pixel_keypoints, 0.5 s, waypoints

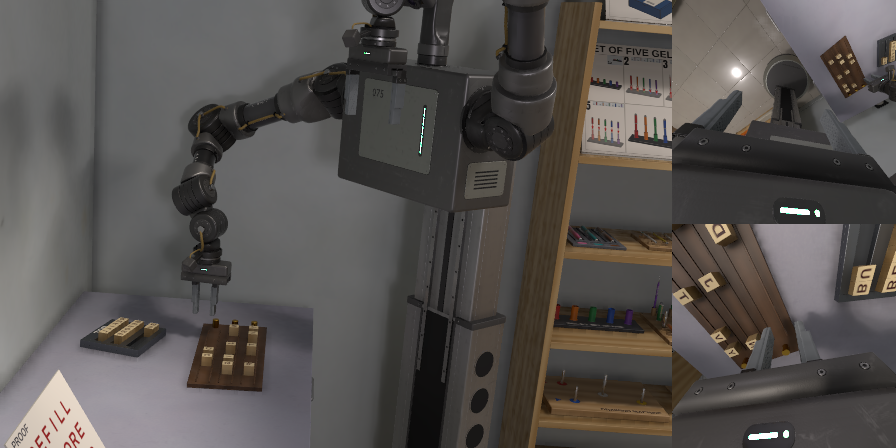R -316 204 2113, -9 97 24, -99 -11 10, 31. L 66 -203 1608, -8 97 24, -63 -24 74, 110. Camera 1562, 8 -97 -24

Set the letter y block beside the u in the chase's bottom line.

R415559512423631513402628510 L541233500
